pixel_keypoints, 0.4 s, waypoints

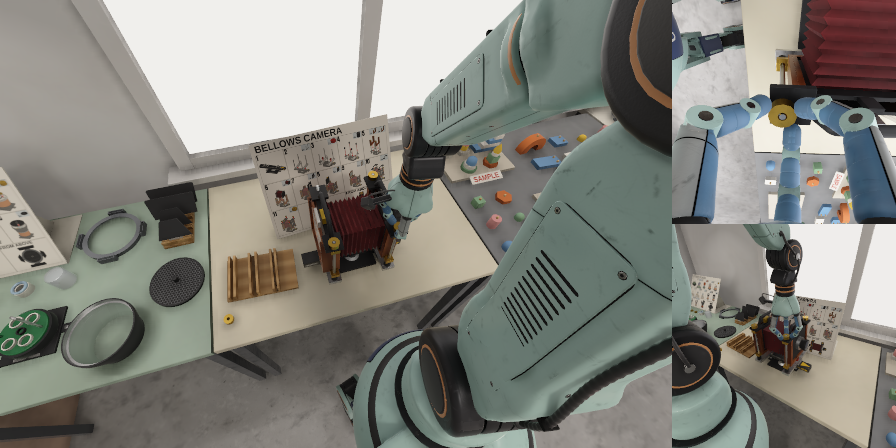R 143 2 622, 0 56 83, 19 -81 55, 24, tips 0 -21 147, 15 11 146, -12 16 146. Base. Camera 771, 0 -56 -83

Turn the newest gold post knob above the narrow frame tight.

R574448499562515496562487502t500499499i503496499m498501500 B500500500
